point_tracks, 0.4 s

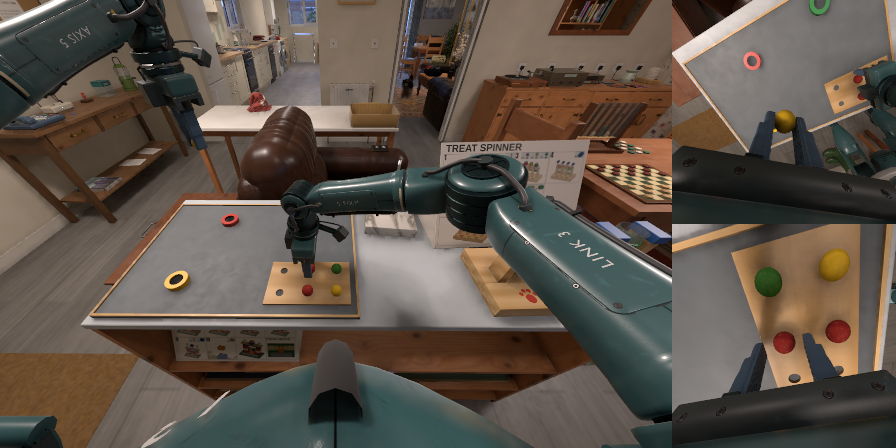R -70 106 583, 0 74 67, -1 67 -74, 46. L -292 -173 469, 2 72 69, 77 43 -47, 23. Base. Camera 1351, 0 -74 -67
0: (303.7, 230.5, 0.502)
1: (309.3, 253.7, 0.607)
2: (306.8, 274.3, 0.558)
10: (164.0, 71.9, 0.386)
11: (200.3, 142.8, 0.458)
12: (190.4, 137.6, 0.479)
base: (0.000, 0.000, 0.000)

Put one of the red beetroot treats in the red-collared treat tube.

0: (304.1, 233.6, 0.508)
1: (309.5, 256.0, 0.613)
2: (307.1, 276.5, 0.564)
10: (163.9, 71.9, 0.386)
11: (197.5, 141.3, 0.464)
12: (192.9, 138.9, 0.473)
